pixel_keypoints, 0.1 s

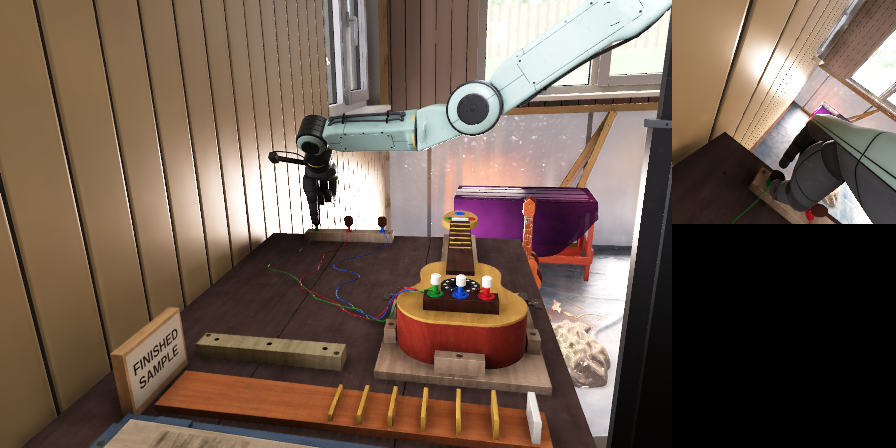R -51 -27 1260, -1 93 37, 14 -36 92, 10, tips 20 35 148, 21 77 150, 8 52 90, -13 49 80. Base. Camera 397, -5 -96 -28

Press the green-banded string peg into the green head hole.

R479420501479488504480484498t500503500i501495500m500500500r500500499
